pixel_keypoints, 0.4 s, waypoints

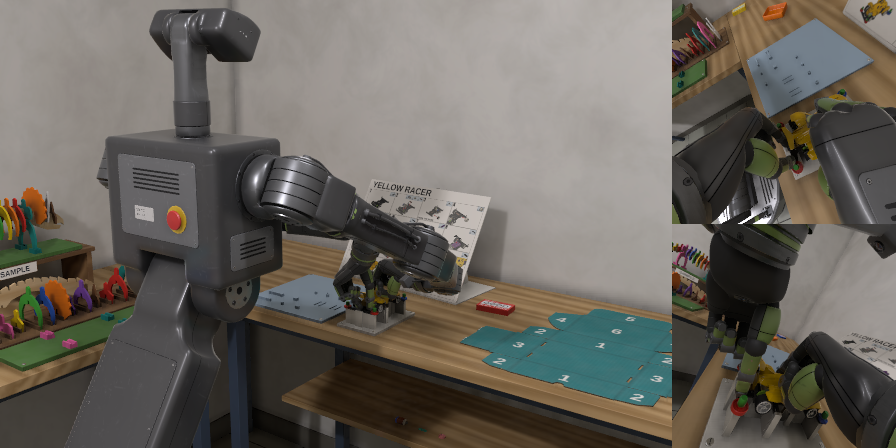R 88 166 1875, -54 63 55, -44 -77 46, 0, tips 21 45 81, 17 50 125, 6 44 75, -10 40 66, -23 39 59. L 65 189 1822, 29 92 27, 78 -6 -63, 6, tips 14 -31 125, 15 -61 126, 6 -44 74, -10 -40 66, -21 -39 59. Base. Camera 664, 0 -97 -23

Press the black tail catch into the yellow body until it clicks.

R567556496540607496536597496t500500500i507470483m500500500r500500500l500500500 L512546499530615500523615498t501498500i500499500m500500500r500500500l500500500 B500500500
